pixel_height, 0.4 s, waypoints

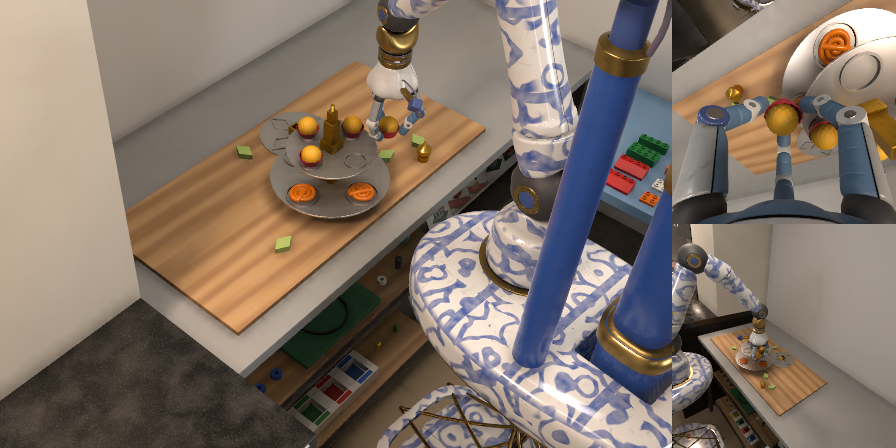R 135 1047 1314, 0 100 1, -99 0 12, 40, tips 0 -28 147, 24 14 146, -24 14 147. Base. Camera 1188, 3 71 71, 100 -4 0

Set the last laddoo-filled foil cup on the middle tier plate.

R360139160499527500499t500500500i499500500m500500500 B500500500
